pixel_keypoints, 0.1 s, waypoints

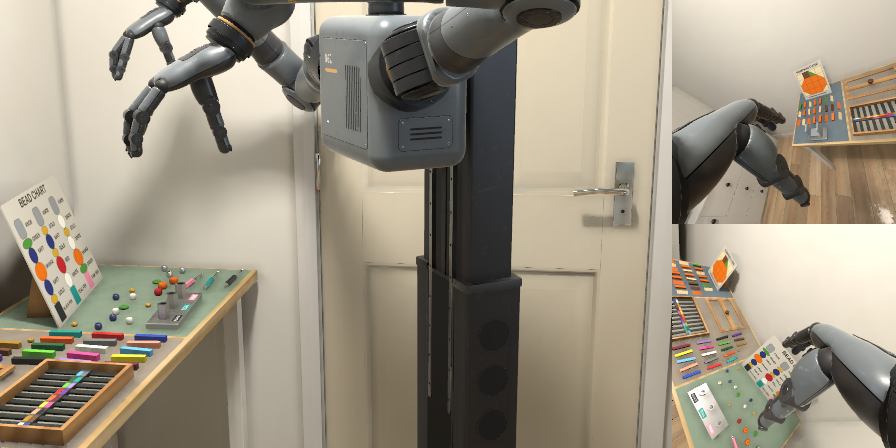R -391 -314 1861, 2 97 24, -94 10 -33, 96, tips 17 -13 122, 29 106 123, 6 107 125, -18 107 121. L -203 -104 1169, -4 97 23, 94 -4 35, 96, tips 17 13 122, 29 -106 123, 6 -107 125, -18 -107 121. Base. Camera 639, -2 -97 -23

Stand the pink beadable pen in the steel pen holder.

R305186501337272501281276501 L341241502384379501296381501 B493500516
